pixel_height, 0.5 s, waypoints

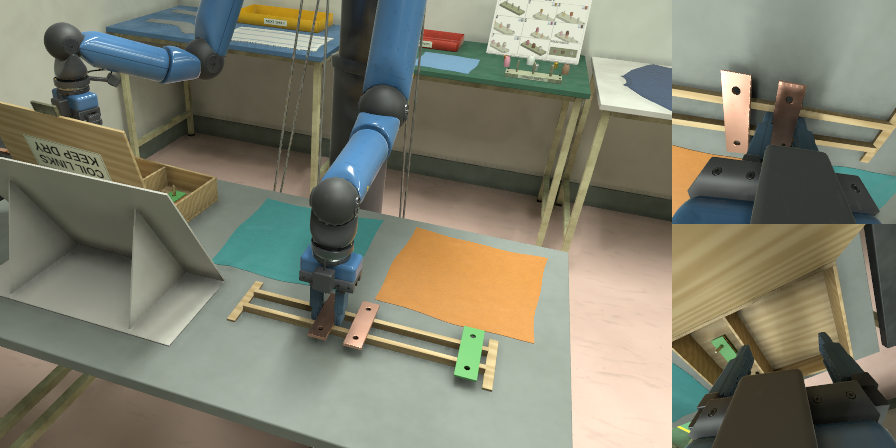R -532 527 1179, 0 100 0, -81 0 59, 94. L 19 649 783, 0 100 0, -95 0 32, 32. Base. Camera 672, 3 51 86, 100 -5 0

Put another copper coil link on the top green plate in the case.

R083144145 L316277082500500500490 B500500500
